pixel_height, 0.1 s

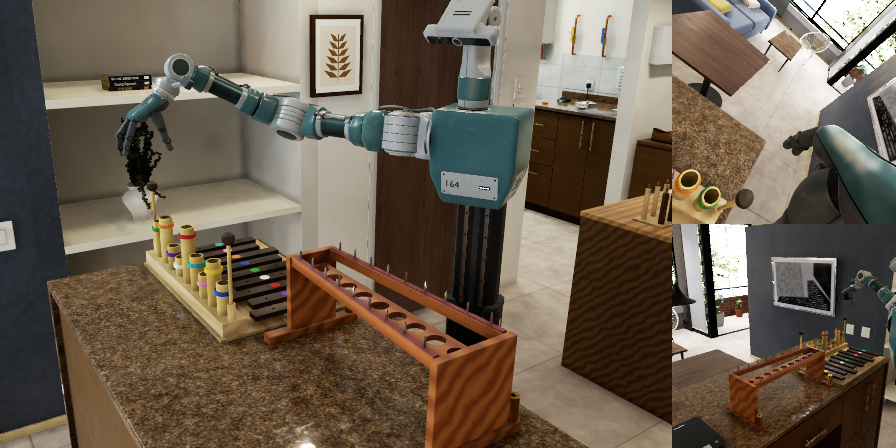R -478 347 1624, 0 100 -1, -83 0 -55, 96, tips 15 -12 123, 23 106 124, 6 106 125, -10 40 66, -22 39 60. Base. Camera 663, 0 32 95, 100 -1 0

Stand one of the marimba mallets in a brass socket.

R147153303500500500496t500507501i500490501m500493500r500500500l500500500
